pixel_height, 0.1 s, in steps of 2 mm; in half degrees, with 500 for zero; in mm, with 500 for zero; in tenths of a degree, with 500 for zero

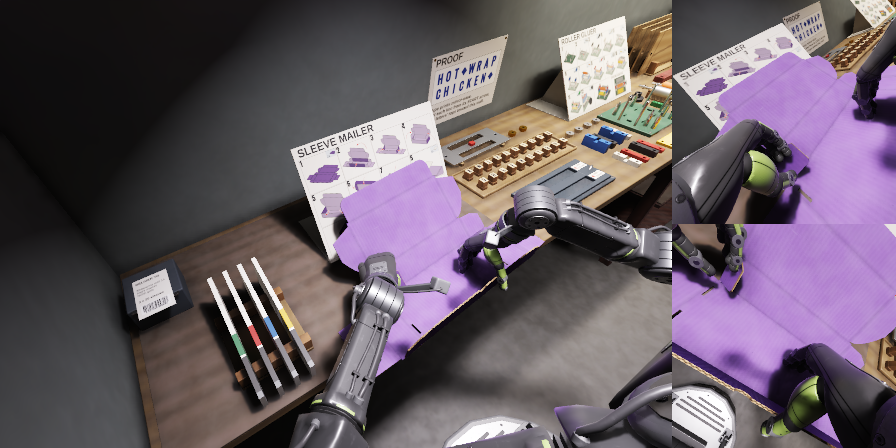R 293 656 497, 14 95 -29, -56 32 77, 88, tips 15 -5 124, 21 98 126, 4 98 124, -13 99 122, -28 100 105. L 81 631 468, 20 95 26, 9 25 -96, 20, tips 15 -30 125, 22 -64 126, 4 -64 125, -12 -65 122, -28 -67 109. Base. Camera 1495, -5 69 73, 100 7 0

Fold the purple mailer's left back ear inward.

R481278413496500497508t500501501i500504499m502525497r500500500l500500500 L394289439497482496501t500500500i499499499m500499500r500500500l500500500 B500500500
